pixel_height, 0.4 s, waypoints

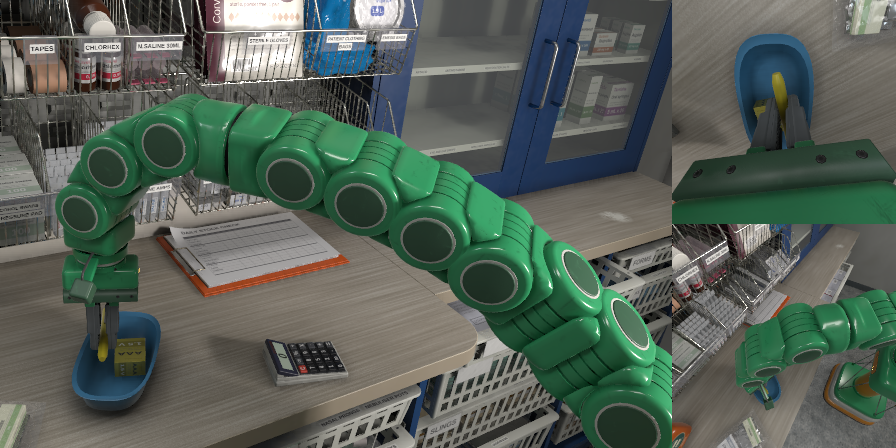R -257 620 810, 0 100 -1, -97 0 -23, 12. Camera 715, 5 45 89, 99 -12 0

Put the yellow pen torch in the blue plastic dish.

R103347075500500500495
